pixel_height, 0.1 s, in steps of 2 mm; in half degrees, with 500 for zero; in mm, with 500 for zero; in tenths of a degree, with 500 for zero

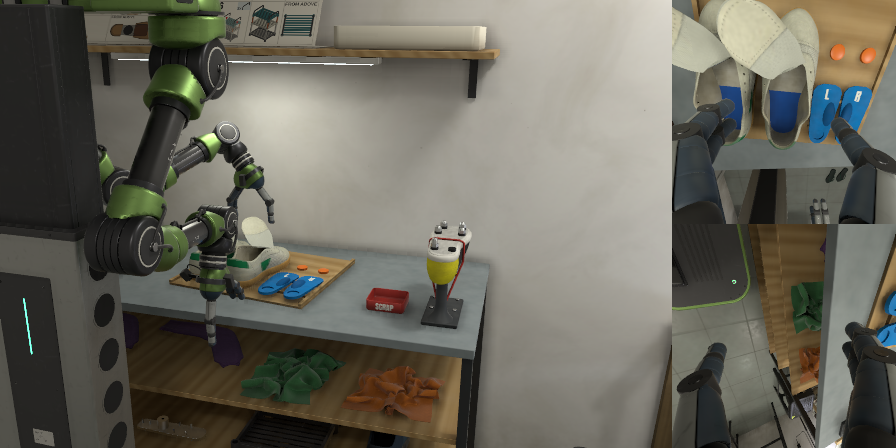R -254 637 1365, 10 93 36, 26 -37 89, 126, tips 0 -75 146, 12 74 147, -12 74 147. L -238 512 1769, 3 100 6, 92 0 -39, 107, tips 0 62 146, 12 -61 147, -12 -61 147. Base. Camera 1498, 0 29 96, 100 -1 0

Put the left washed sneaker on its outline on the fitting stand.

R224315430500500500500t500500500i500500500m500500500 L252222482500500500501t500500500i500500500m500500500 B500500500
